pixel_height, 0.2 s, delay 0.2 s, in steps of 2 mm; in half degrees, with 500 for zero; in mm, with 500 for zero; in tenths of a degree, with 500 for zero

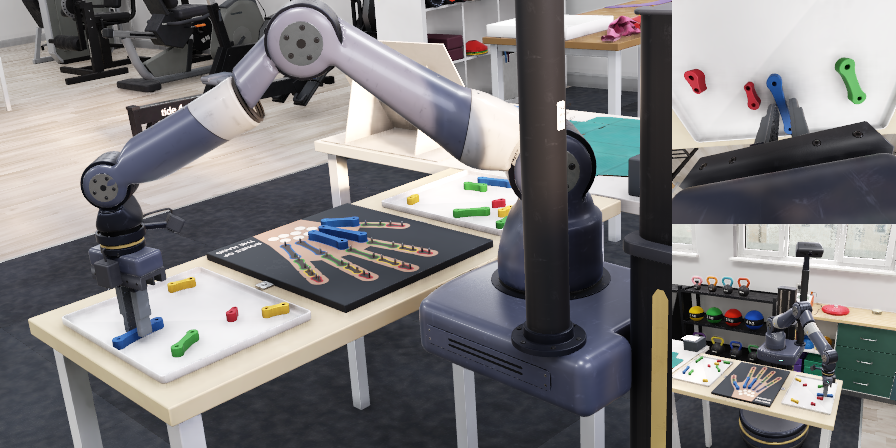R -347 551 1253, 0 100 0, 79 0 -61, 18. Base. Camera 1375, -3 32 95, 100 10 0

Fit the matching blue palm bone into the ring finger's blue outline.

R137327409500500500482 B500500500
